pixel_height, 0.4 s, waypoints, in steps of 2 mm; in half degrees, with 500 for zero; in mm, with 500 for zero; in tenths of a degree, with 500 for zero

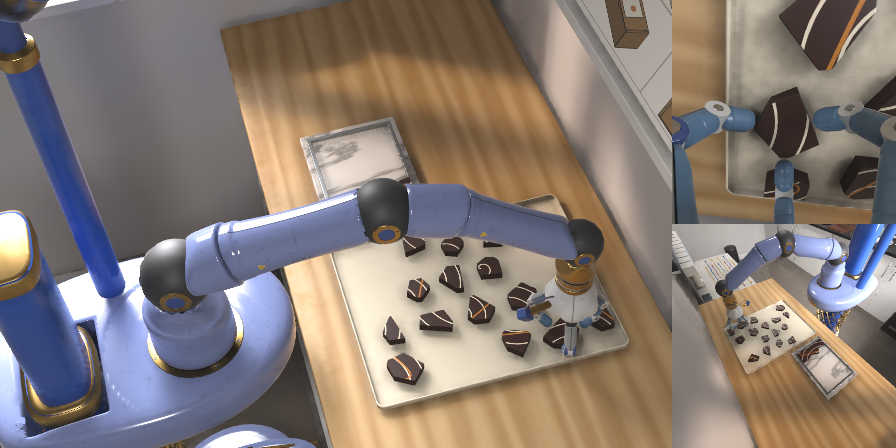R 276 1570 1031, 0 100 0, 10 0 100, 54, tips 0 -35 136, 31 18 136, -31 18 136. Base. Camera 2428, -6 77 64, 100 8 0

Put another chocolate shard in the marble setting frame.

R565332429500500500491t500506496i496498496m505497496 B500500500
